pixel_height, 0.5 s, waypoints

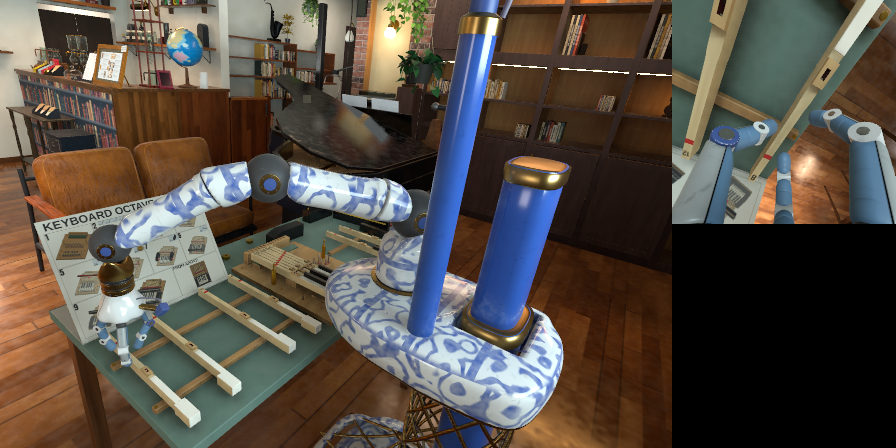R -406 598 659, 0 100 0, -61 0 -79, 49, tips 0 -17 146, 35 20 146, -35 20 147. Base. Camera 650, 3 38 92, 100 -8 0

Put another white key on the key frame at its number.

R128352037500500500499t500500500i500501500m500500500 B500500500
